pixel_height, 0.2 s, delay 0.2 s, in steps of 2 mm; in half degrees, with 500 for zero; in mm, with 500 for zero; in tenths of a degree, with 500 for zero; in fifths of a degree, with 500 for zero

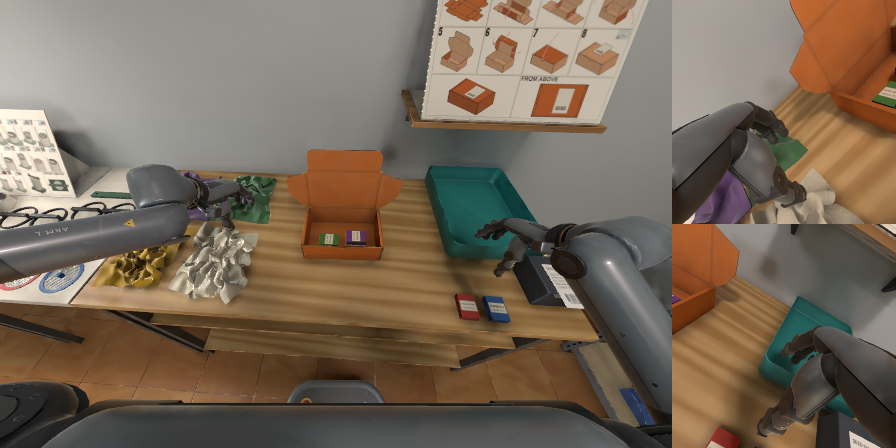R 374 455 295, -18 98 2, 8 0 100, 87, tips 17 -5 124, 28 98 125, 6 99 125, -17 99 121. L -259 442 408, 2 100 9, -28 9 -95, 70, tips 16 -4 124, 27 -90 125, 6 -90 125, -16 -91 121. Base. Head 0 50. Camera 1397, 0 77 64, 100 0 0

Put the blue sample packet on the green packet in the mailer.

R536290471500503507499t500500500i500500500m500500500r500500500 L239212478500500500500t500501500i500500500m500500500r500500500 B500500500
